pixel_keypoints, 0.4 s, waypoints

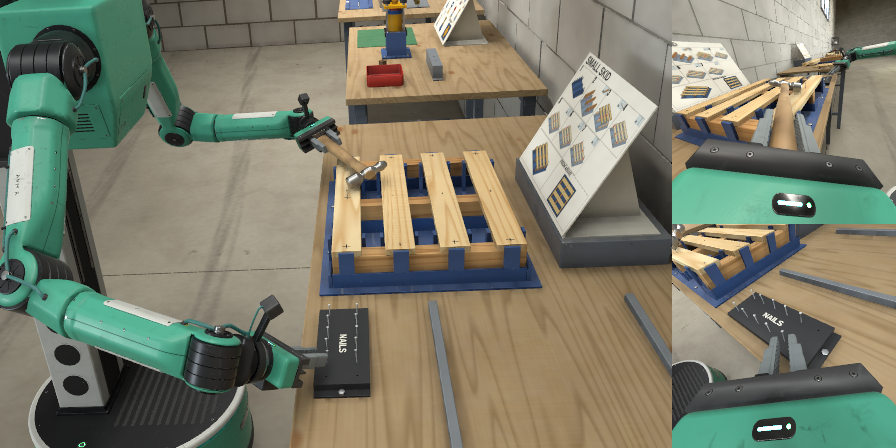R -34 215 1154, 66 11 74, 70 28 -66, 14. L -14 -205 1839, 39 37 -84, -85 49 -18, 32. Base. Camera 749, -6 -89 -45

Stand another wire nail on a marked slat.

R423701500471690500485703500 L480368504493388505500386503 B499500500
